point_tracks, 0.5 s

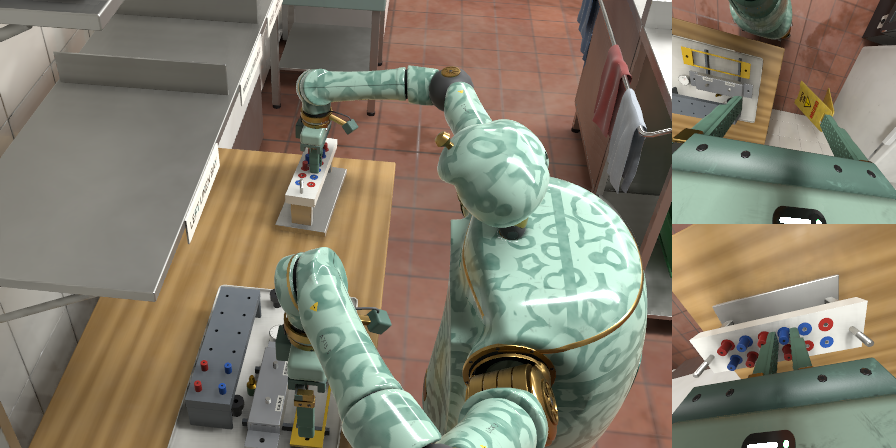R -47 -139 1822, -2 75 66, -21 64 -74, 18. L -32 227 1059, -2 76 66, -11 65 -75, 110. Base. Camera 1221, 2 -75 -66
0: (315.3, 120.6, 1.743)
1: (316.8, 159.0, 1.836)
2: (313.0, 168.4, 1.808)
10: (311.1, 331.9, 0.980)
11: (304.8, 431.4, 1.010)
12: (317.5, 353.4, 1.107)
base: (0.000, 0.000, 0.000)

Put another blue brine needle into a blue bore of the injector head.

0: (314.9, 111.7, 1.721)
1: (316.4, 151.0, 1.814)
2: (312.6, 160.4, 1.786)
10: (311.0, 332.0, 0.980)
11: (304.7, 431.4, 1.010)
12: (317.4, 353.4, 1.108)
